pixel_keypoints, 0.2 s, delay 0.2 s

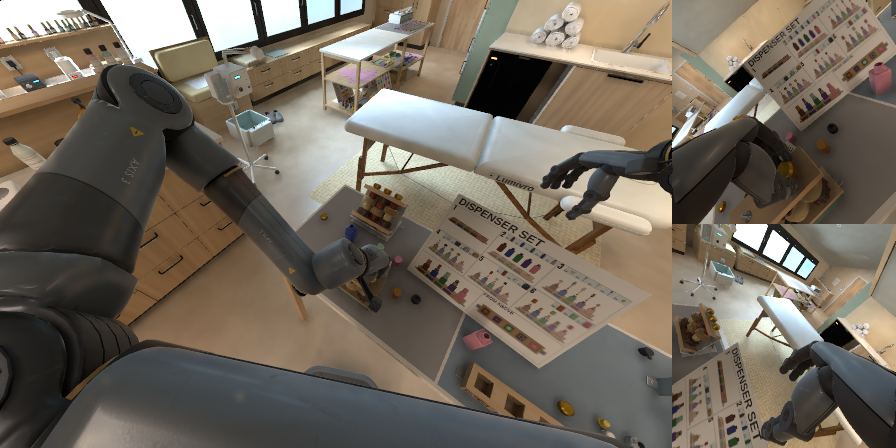R 468 -56 461, 0 60 80, 9 -79 60, 68, tips 17 4 124, 27 89 125, 6 89 125, -16 89 121. L 94 140 592, 0 61 79, -72 54 -42, 21, tips 17 -28 123, 25 -65 124, 6 -66 124, -13 -41 60. Base. Camera 1580, 0 -61 -79

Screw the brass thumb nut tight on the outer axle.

R783382501736481505715439497t500500500i500501500m500500500r500500500 L541543500529578515539579484t501489497i500505499m500505498r500499498
